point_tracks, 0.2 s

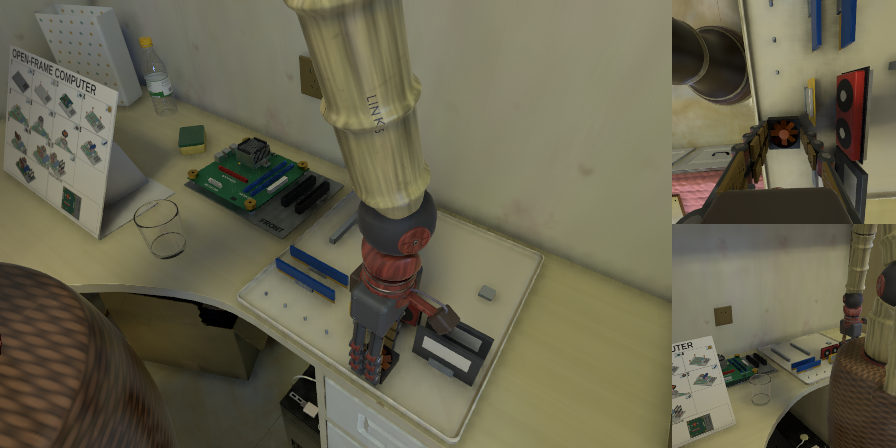R 63 195 620, 0 73 68, 62 -53 58, 50. Base. Camera 1379, 0 -73 -68
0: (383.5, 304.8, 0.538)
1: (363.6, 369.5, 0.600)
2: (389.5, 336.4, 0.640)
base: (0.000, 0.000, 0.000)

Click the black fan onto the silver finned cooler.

0: (383.1, 304.5, 0.539)
1: (370.8, 359.6, 0.611)
2: (382.4, 344.8, 0.629)
